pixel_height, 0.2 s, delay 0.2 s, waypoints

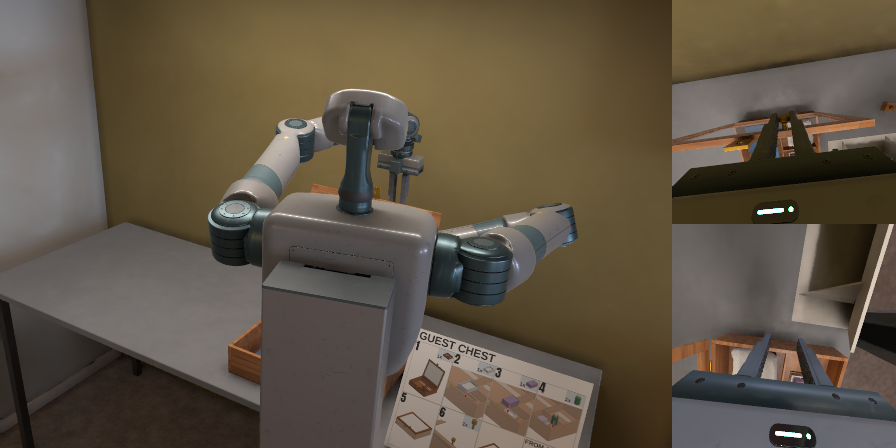R 259 882 1333, 8 100 -4, -46 0 -89, 48. L 225 629 1671, 3 100 8, 88 1 -47, 22. Base. Camera 1064, 2 39 92, 100 -6 0

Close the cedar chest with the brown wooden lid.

R439335192497500495500 L391206445500500500495 B500500500
